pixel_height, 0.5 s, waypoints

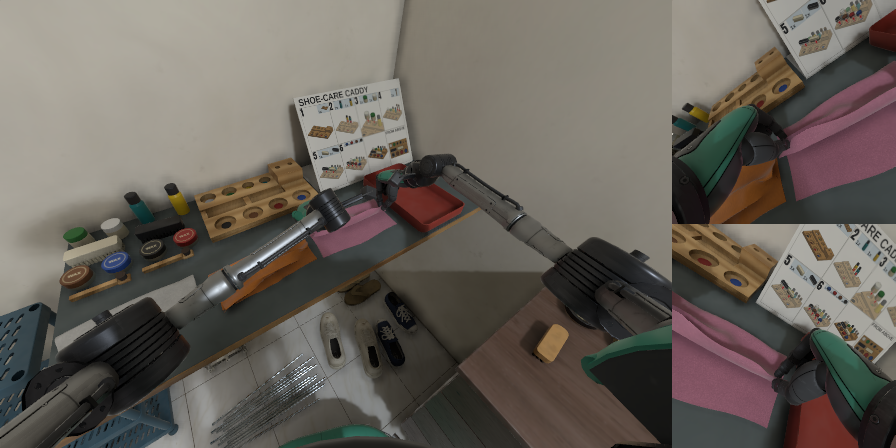R 135 471 578, -14 99 4, -51 -11 85, 0, tips 15 30 124, 18 43 123, 6 45 63, -10 43 56, -22 42 51. L -41 477 468, 4 99 15, 51 11 -85, 0, tips 15 -55 122, 15 -69 125, 6 -46 65, -10 -43 56, -22 -42 51. Base. Head -12 42. Camera 515, 1 70 72, 100 -1 0

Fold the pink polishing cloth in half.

R383212022496496498500t501520494i503484492m500500500r500500500l501500501 L322237023496497498500t502488494i502516496m500501498r500500500l501501501 B500500500 E500500
